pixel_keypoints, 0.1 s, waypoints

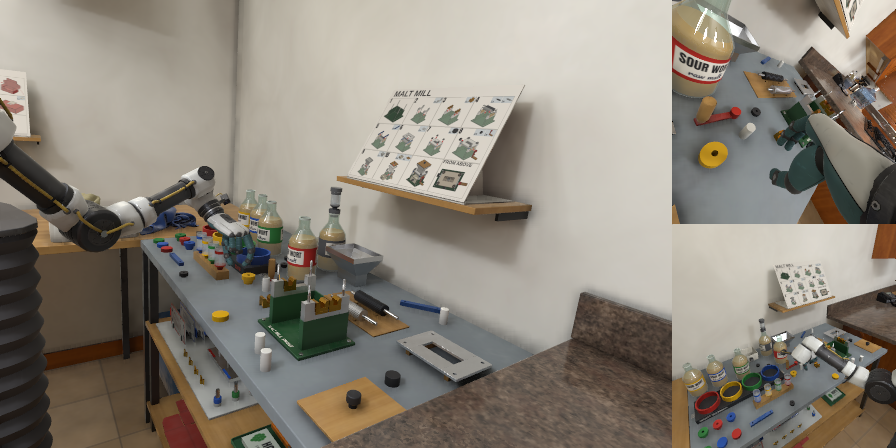R -272 103 1166, 5 99 11, 94 -1 -35, 36, tips 15 21 125, 24 72 125, 6 73 125, -10 40 66, -21 39 59. Base. Camera 471, 8 -97 -22

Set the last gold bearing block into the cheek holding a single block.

R399490501393553502412554499t500500500i500499500m500500500r500500499l500500500 B534538434
